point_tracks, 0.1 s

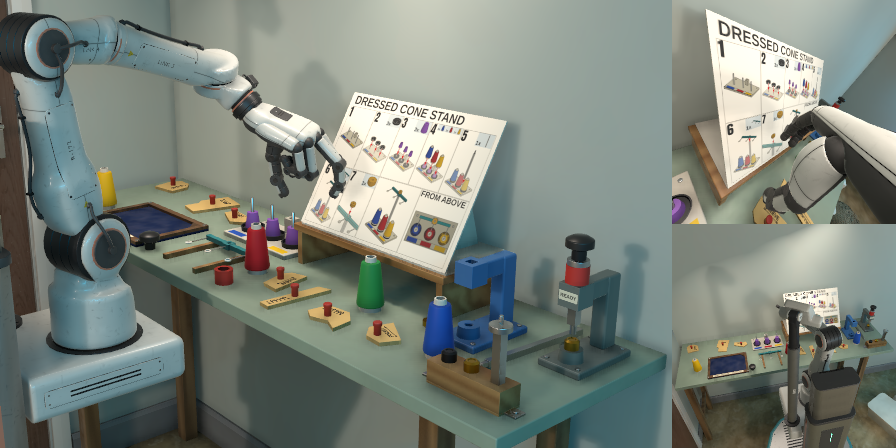R -57 -73 1922, 18 90 40, 93 -2 -37, 94, tips 22 13 176, 34 129 178, 9 127 178, -14 57 94, -30 55 85. Base. Camera 1490, 0 -96 -30
0: (294.8, 130.8, 1.874)
1: (280.9, 187.6, 1.944)
2: (332.8, 185.6, 1.901)
3: (0.022, 0.013, 0.176)
4: (0.034, 0.129, 0.178)
5: (0.009, 0.127, 0.178)
6: (-0.014, 0.057, 0.094)
7: (-0.030, 0.055, 0.085)
base: (0.000, 0.000, 0.000)

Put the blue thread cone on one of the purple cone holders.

0: (308.0, 136.3, 1.835)
1: (304.8, 189.9, 1.915)
2: (343.8, 191.2, 1.864)
3: (0.022, 0.024, 0.176)
4: (0.034, 0.116, 0.178)
5: (0.009, 0.115, 0.178)
